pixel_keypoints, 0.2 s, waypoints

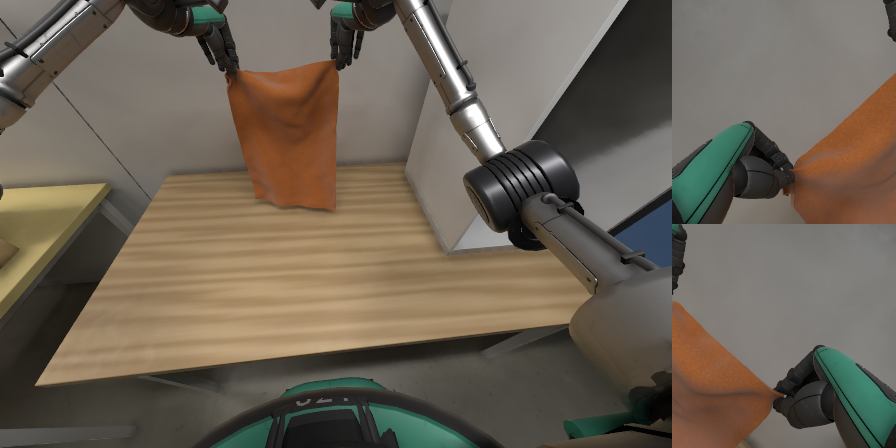R 4 -369 510, -15 31 94, -30 -92 26, 0, tips 14 41 124, 21 51 126, 4 42 123, -13 47 122, -28 48 110. L -230 -349 499, 6 30 95, -12 95 -29, 0, tips 15 -43 124, 18 -56 127, 2 -49 126, -12 -47 122, -28 -49 109. Base. Head -6 46. Camera 1374, 1 -66 -75

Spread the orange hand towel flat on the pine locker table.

R513174585503265572501255568t504527487i497482492m501496498l500500500 L374181585403274571406261570t504471485i502521492m503509495l500500500 B500500499
